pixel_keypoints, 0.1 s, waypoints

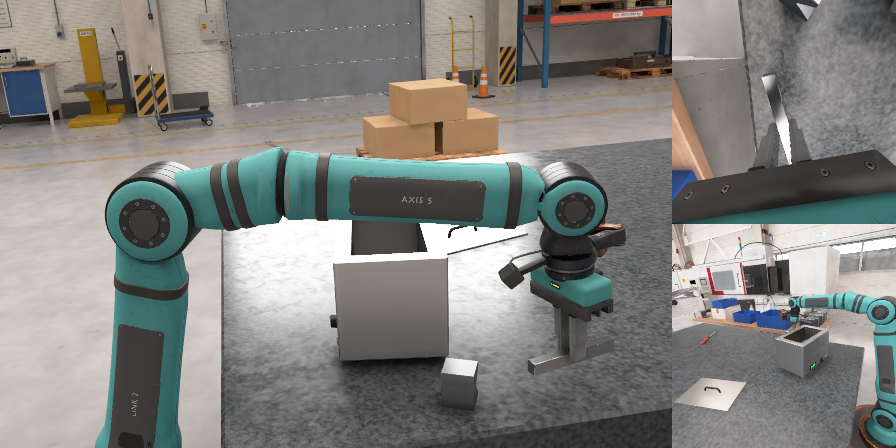R 332 175 949, 14 93 34, -40 -26 88, 15. Camera 556, -6 -95 -31

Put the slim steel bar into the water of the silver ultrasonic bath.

R713523506721641514711633500
